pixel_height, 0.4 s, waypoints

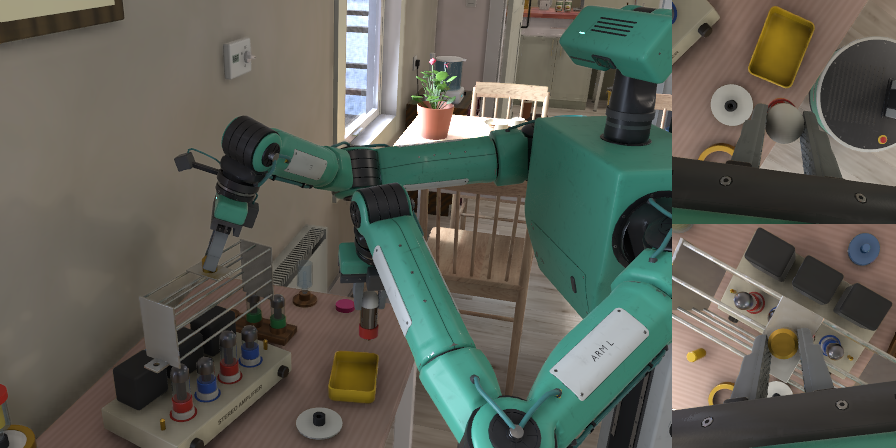R -201 499 1010, -35 94 -5, -13 1 99, 24. L 62 566 992, -4 93 35, 99 0 10, 28. Base. Camera 806, 0 40 92, 100 -1 0

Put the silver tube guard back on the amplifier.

R214295235500501501476 L369300240500500500472 B500500500
